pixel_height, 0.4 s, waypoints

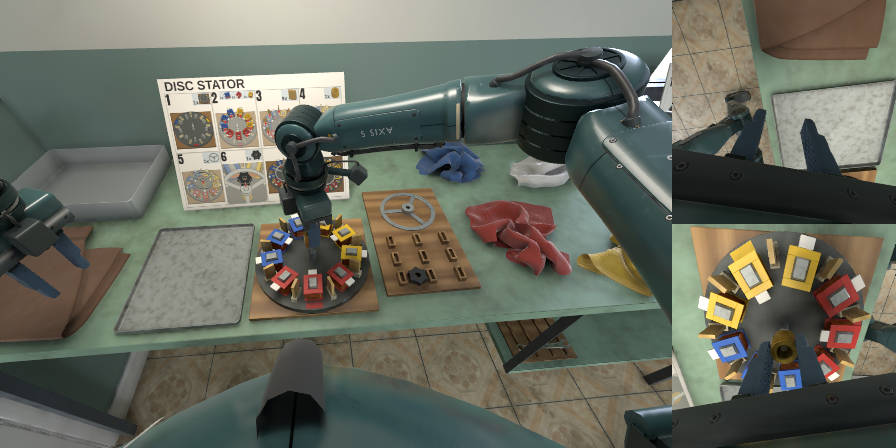R -47 411 369, 0 100 0, 35 0 -94, 27. L -401 360 242, 0 100 1, 26 -1 96, 41. Base. Camera 508, 0 72 69, 100 0 0

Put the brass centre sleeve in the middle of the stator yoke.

R311243069500500500489 L063274148 B500500500
